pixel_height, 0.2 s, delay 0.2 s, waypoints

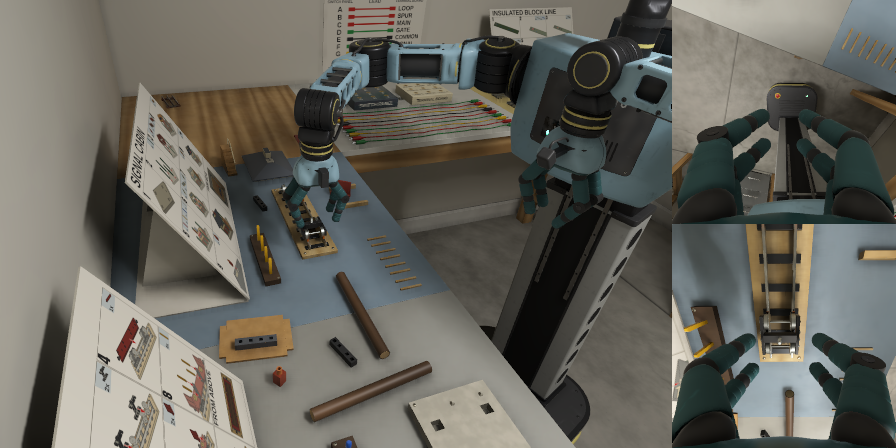R -19 517 764, 0 100 0, 94 0 34, 58, tips 19 -37 131, 19 37 131, -19 37 131, -19 -37 131. L 353 377 594, 1 100 0, -62 0 78, 30, tips 19 23 131, 19 -23 131, -19 -23 131, -19 23 131. Base. Camera 588, 3 58 82, 100 -4 0

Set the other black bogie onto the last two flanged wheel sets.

R338212101500500501501t500499500i500501500m500500500r500499500 L551209211500500501499t500499500i500500500m500500500r500500500 B499500500
